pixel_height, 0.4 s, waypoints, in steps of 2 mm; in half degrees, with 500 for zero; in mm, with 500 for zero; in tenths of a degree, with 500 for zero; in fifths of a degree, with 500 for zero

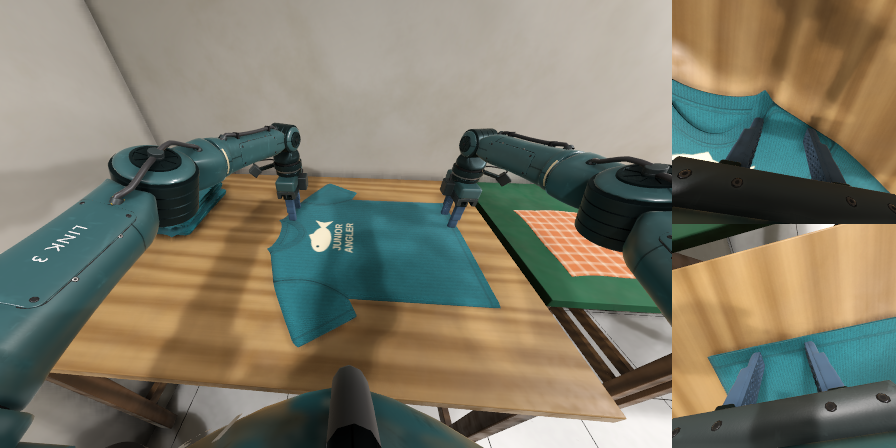R 322 387 509, -1 100 0, -7 0 -100, 50. L -121 383 536, 1 100 0, 7 0 100, 50. Base. Head 3 39. Camera 1182, 0 63 78, 100 0 0

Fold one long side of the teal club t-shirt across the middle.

R447217395500500500500 L294211397 B500500500 E501500
